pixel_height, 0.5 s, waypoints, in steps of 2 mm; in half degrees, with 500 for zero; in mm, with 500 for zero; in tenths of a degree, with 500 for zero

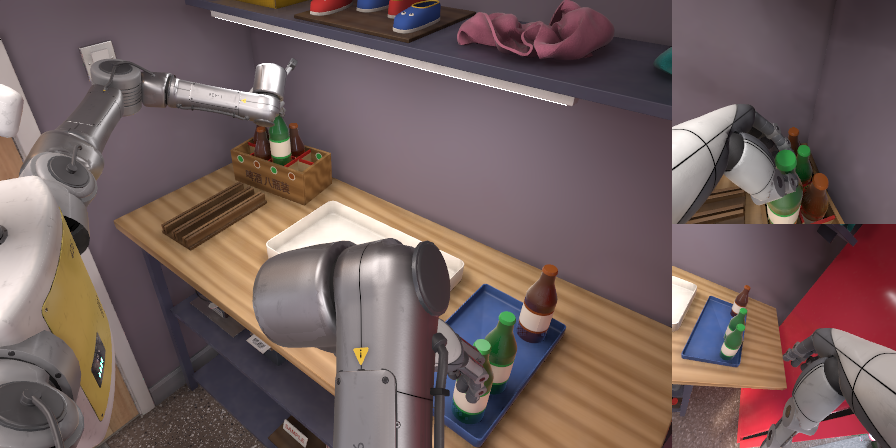R 72 478 326, 0 100 0, 94 0 35, 104, tips 9 -10 133, 25 112 135, 7 113 135, -11 113 131. L -185 577 1323, 32 80 50, 82 3 -57, 19, tips 16 -32 134, 26 -66 135, 6 -70 135, -12 -47 60. Base. Camera 1694, -1 60 80, 100 2 0

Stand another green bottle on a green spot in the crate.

R410392608 L277124538500500500485t497477492i498510496m500511496r500501500 B500500500
